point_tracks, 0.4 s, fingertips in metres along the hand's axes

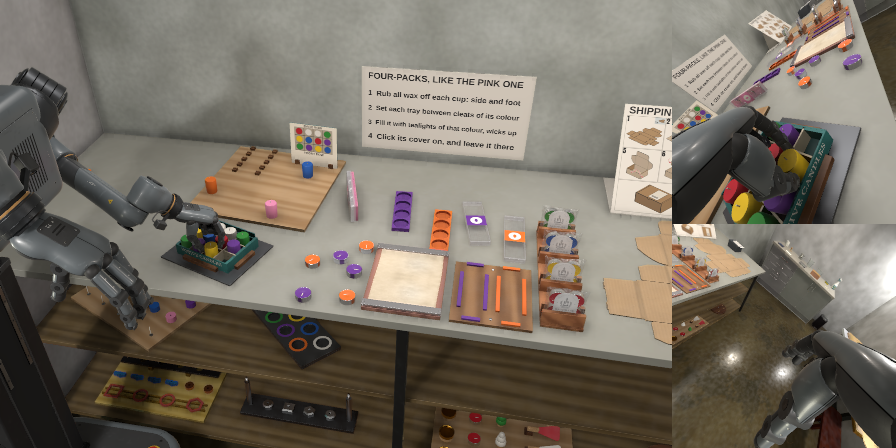R -309 97 850, 3 81 58, 98 9 -17, 96, tips 17 -13 122, 29 106 123, 6 107 125, -18 107 121. L -328 53 1696, 13 79 60, -92 33 -23, 16, tips 16 -24 124, 25 -68 125, 6 -45 64, -14 -43 56. Base. Camera 1883, -3 -81 -58
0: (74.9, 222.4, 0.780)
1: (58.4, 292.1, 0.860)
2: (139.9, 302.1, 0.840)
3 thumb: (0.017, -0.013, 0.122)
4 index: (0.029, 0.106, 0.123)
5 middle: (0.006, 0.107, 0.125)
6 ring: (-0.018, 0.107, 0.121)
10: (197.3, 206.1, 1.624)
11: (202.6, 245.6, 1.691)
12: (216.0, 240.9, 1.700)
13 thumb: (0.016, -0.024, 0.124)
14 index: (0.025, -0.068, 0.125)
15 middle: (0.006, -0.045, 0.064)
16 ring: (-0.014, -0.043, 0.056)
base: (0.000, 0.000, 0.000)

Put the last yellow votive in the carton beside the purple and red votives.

0: (75.0, 222.3, 0.780)
1: (58.5, 292.0, 0.860)
2: (140.0, 301.9, 0.840)
10: (197.6, 207.2, 1.626)
11: (205.6, 245.6, 1.695)
12: (213.6, 242.8, 1.700)
13 thumb: (0.017, -0.026, 0.123)
14 index: (0.025, -0.065, 0.125)
